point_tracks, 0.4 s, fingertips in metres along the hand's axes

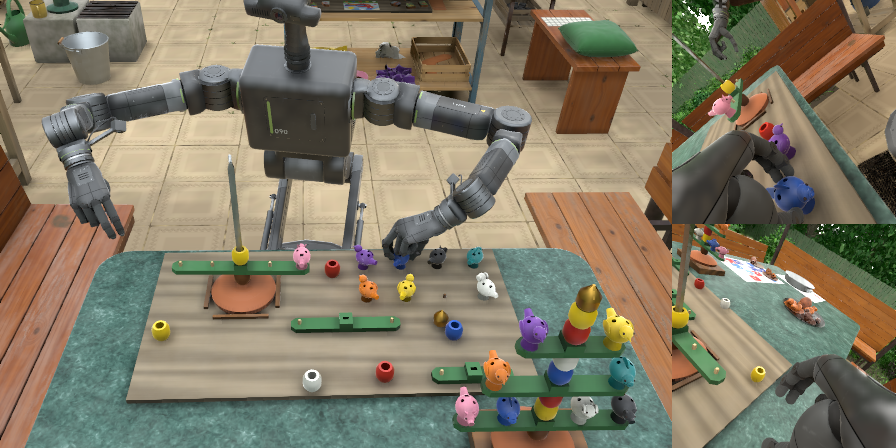R -465 3 1284, 21 82 54, 38 44 -81, 45, tips 15 17 124, 24 76 125, 6 77 125, -10 40 66, -22 39 60. L 155 70 1431, -20 77 61, 98 13 15, 33, tips 15 -24 124, 24 -70 126, 6 -72 125, -10 -40 66, -22 -39 59. Base. Camera 999, 2 -78 -63
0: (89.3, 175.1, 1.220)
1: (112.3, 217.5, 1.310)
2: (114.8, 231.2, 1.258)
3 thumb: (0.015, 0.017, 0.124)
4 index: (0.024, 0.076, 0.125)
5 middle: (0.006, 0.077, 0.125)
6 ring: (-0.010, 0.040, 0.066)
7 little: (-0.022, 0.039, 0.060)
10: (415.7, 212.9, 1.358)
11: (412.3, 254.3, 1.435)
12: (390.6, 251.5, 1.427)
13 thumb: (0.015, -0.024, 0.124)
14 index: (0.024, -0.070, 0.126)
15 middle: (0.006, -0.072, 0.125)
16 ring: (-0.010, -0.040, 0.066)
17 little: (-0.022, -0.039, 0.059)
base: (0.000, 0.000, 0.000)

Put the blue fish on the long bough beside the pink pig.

0: (89.5, 174.9, 1.219)
1: (112.5, 217.4, 1.310)
2: (115.0, 231.0, 1.258)
7 little: (-0.021, 0.039, 0.060)
10: (406.1, 196.8, 1.326)
11: (399.7, 239.6, 1.401)
12: (385.4, 238.3, 1.395)
13 thumb: (0.016, -0.037, 0.121)
14 index: (0.023, -0.062, 0.124)
15 middle: (0.006, -0.065, 0.123)
16 ring: (-0.010, -0.040, 0.060)
17 little: (-0.021, -0.040, 0.056)
